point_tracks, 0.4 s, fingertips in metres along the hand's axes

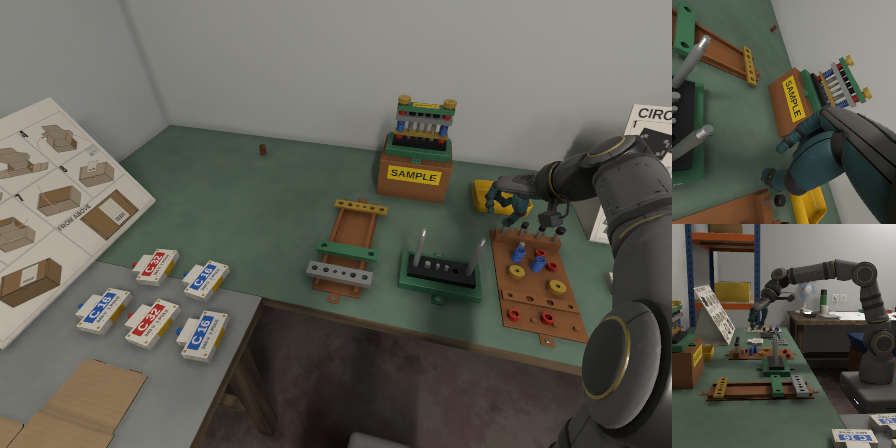R 310 -18 610, 7 63 77, -50 -65 57, 13, tips 13 22 104, 13 57 105, 5 37 62. Base. Camera 1345, 0 -73 -69
0: (522.5, 165.1, 0.517)
1: (504.9, 219.2, 0.601)
2: (491.4, 208.3, 0.619)
3 thumb: (0.013, 0.022, 0.104)
4 index: (0.013, 0.057, 0.105)
5 middle: (0.005, 0.037, 0.062)
base: (0.000, 0.000, 0.000)

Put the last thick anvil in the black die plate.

0: (544.0, 176.8, 0.549)
1: (525.8, 223.3, 0.637)
2: (509.7, 215.9, 0.651)
3 thumb: (0.013, 0.022, 0.105)
5 middle: (0.005, 0.037, 0.063)
